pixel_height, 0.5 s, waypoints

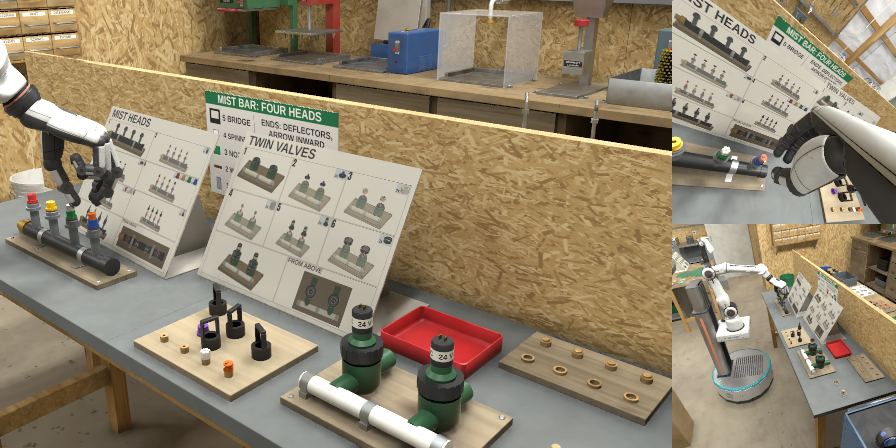R -470 407 1252, 2 100 -1, 88 -1 48, 15, tips 21 48 177, 34 85 178, 9 85 178, -14 57 94, -30 55 85. Base. Camera 581, 0 35 94, 100 0 0

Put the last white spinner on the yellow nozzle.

R131232158501515499499t500500500i500500500m500500500r500500500l500500500 B500500500
